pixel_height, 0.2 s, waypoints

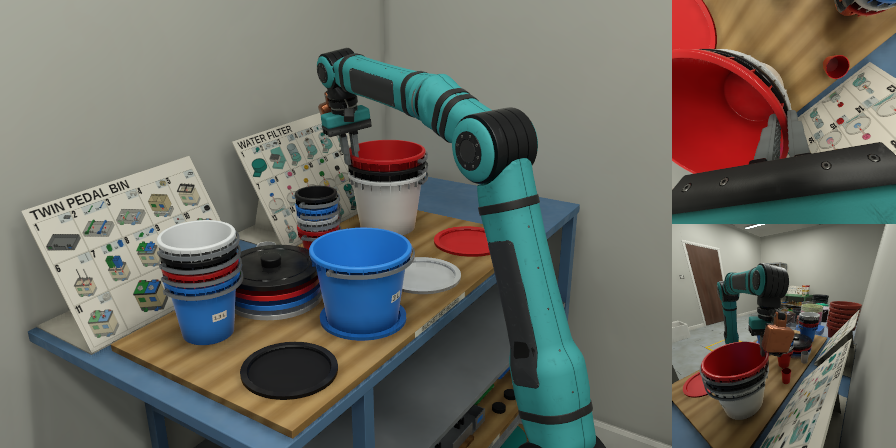R 17 507 1697, 11 99 4, -93 11 -35, 11. Camera 722, -2 37 93, 100 4 0

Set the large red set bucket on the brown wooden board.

R350143252500501500497
